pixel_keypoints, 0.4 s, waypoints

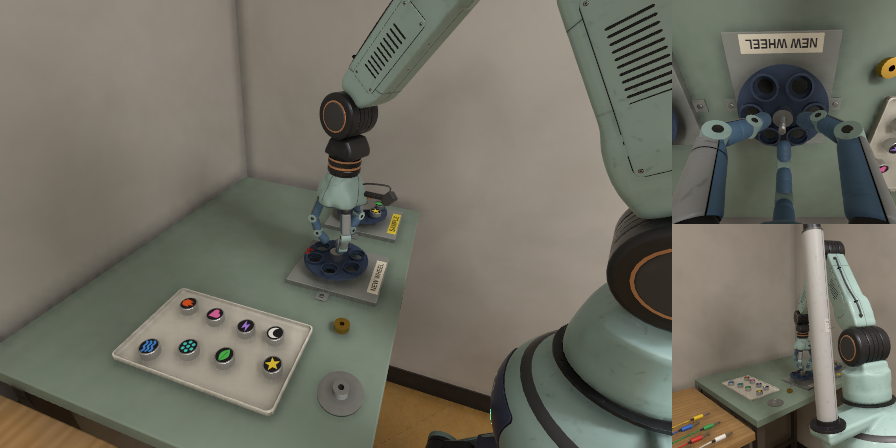R 3 33 679, -7 85 52, -74 30 -60, 35, tips 0 -25 146, 22 13 146, -22 13 146. Base. Camera 456, 7 -86 -51

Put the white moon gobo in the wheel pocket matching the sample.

R489437376498521390470535386t500499500i501501500m500500500 B500500500
